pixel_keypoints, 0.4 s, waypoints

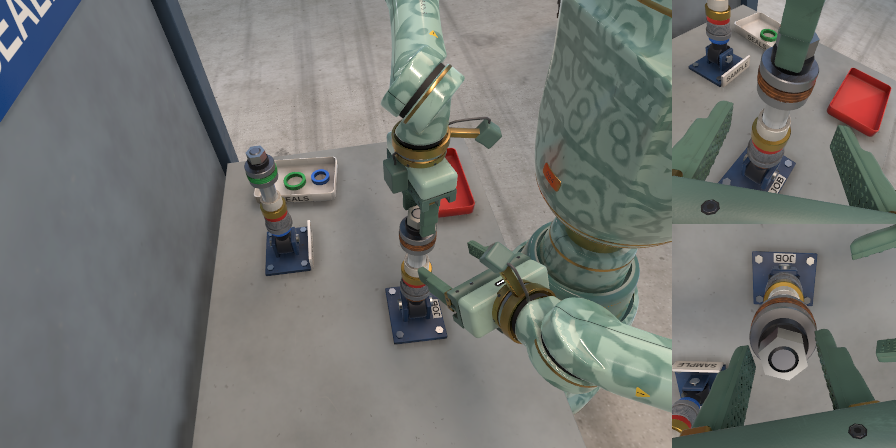R 120 -14 653, 12 63 76, 33 70 -63, 46. L 161 54 627, -37 -31 87, 88 -42 22, 74. Base. Camera 1562, -12 -63 -76

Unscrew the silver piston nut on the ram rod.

R582392502575461501586511500 L675617500641535500586579500 B500500500
